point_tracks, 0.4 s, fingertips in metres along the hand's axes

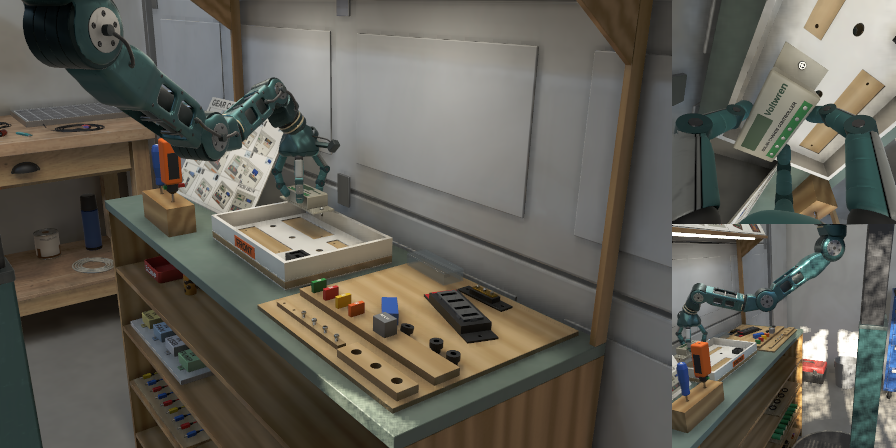R -84 -72 1578, 1 95 32, -85 18 -50, 64, tips 0 -49 152, 31 18 151, -31 18 151. Base. Camera 1389, -1 -95 -32
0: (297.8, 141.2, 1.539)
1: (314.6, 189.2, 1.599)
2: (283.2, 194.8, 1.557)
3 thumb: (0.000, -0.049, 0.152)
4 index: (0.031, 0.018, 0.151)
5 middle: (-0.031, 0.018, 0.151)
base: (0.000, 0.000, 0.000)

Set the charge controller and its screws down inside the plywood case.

0: (298.1, 156.0, 1.550)
1: (312.2, 203.6, 1.606)
2: (286.5, 208.5, 1.571)
3 thumb: (0.000, -0.027, 0.147)
4 index: (0.027, 0.005, 0.149)
5 middle: (-0.029, 0.006, 0.149)
base: (0.000, 0.000, 0.001)
